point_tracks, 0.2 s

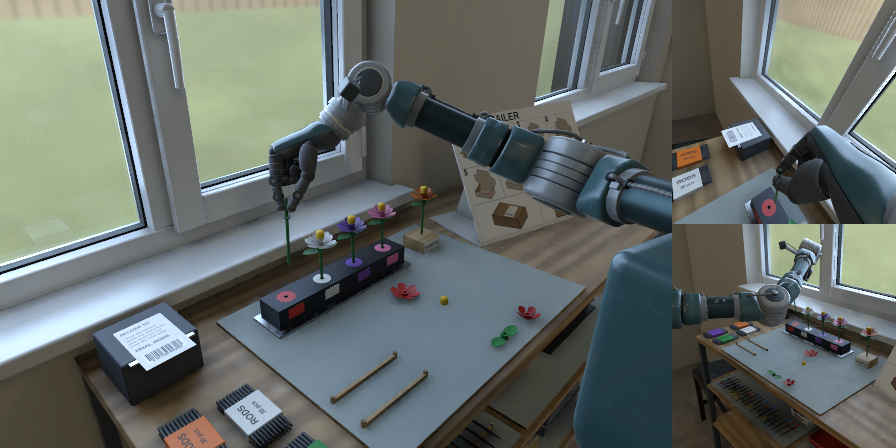R -78 -34 766, -14 99 6, -98 -15 13, 0, tips 15 39 125, 16 55 126, 6 45 64, -10 43 57, -22 41 52. Base. Camera 1329, -3 -91 -42
0: (296.1, 125.9, 0.759)
1: (292.1, 202.5, 0.765)
2: (279.9, 200.7, 0.768)
3: (0.015, 0.039, 0.125)
4: (0.016, 0.055, 0.126)
5: (0.006, 0.045, 0.064)
6: (-0.010, 0.043, 0.057)
7: (-0.022, 0.041, 0.052)
base: (0.000, 0.000, 0.000)

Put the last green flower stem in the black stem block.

0: (291.2, 139.1, 0.785)
1: (286.8, 213.1, 0.781)
2: (275.1, 211.5, 0.786)
3: (0.016, 0.048, 0.122)
4: (0.017, 0.047, 0.123)
7: (-0.021, 0.040, 0.052)
